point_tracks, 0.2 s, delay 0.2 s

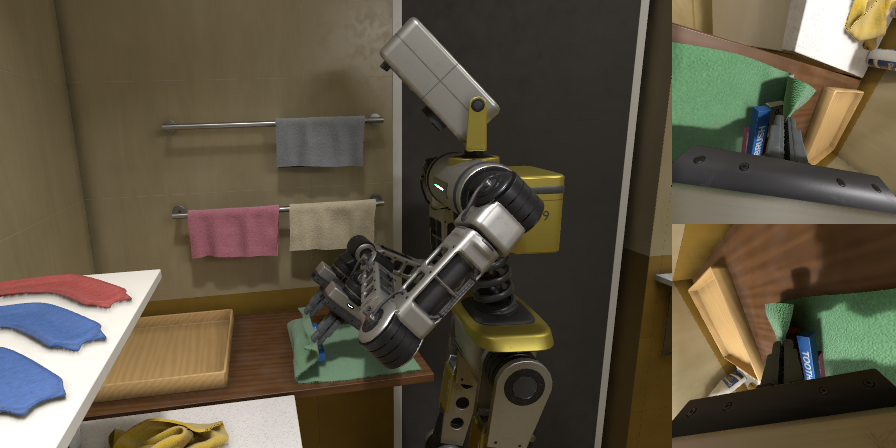R -67 226 1240, -63 77 6, 75 60 27, 3. L -40 258 1083, -64 77 6, -75 -60 -27, 3. Base. Camera 571, -3 -97 -23
0: (338.4, 274.6, 1.232)
1: (305.7, 307.5, 1.236)
2: (312.6, 312.4, 1.243)
10: (351.2, 296.7, 1.076)
11: (313.4, 334.0, 1.080)
12: (321.2, 339.5, 1.086)
base: (0.000, 0.000, 0.000)

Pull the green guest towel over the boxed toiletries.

0: (343.2, 281.3, 1.239)
1: (310.9, 314.1, 1.243)
2: (317.1, 318.6, 1.249)
10: (356.3, 304.3, 1.083)
11: (319.0, 341.5, 1.087)
12: (326.0, 346.5, 1.092)
